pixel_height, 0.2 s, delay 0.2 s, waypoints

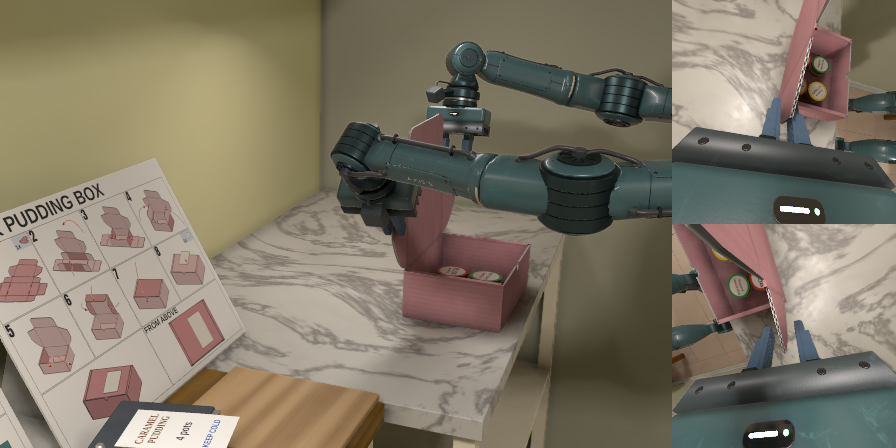R 220 365 1547, -9 96 -26, -89 3 46, 29. L 94 384 1265, 29 70 65, 93 -6 -36, 10. Base. Camera 549, 0 29 96, 100 -1 0

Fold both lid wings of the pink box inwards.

R451172185500500500492 L393225166500500500491 B499499500
